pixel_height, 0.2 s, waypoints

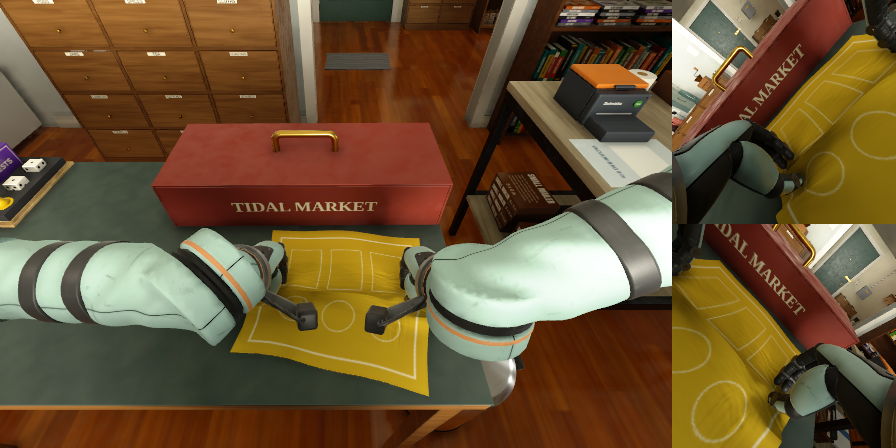R 104 391 218, 0 100 2, 4 -2 100, 10, tips 13 31 103, 18 53 104, 3 54 105. L -85 390 226, 0 100 2, -5 2 -100, 17, tips 13 -24 104, 18 -55 106, 4 -53 105. Base. Head 0 28. Camera 402, 0 75 67, 100 0 0

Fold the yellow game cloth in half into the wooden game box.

R408293009499500500506t499495502i500501500m500500500 L276288009500500500501t500500500i500503500m500501500 B500500500
